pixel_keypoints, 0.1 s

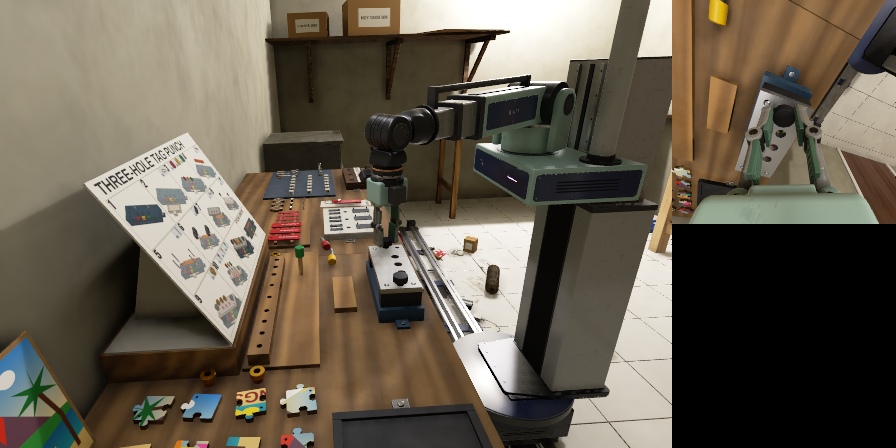R 110 29 849, 3 93 38, 89 -20 42, 26. Base. Camera 443, -3 -93 -37

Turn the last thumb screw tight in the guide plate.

R550441501541518516557520483 B500500500
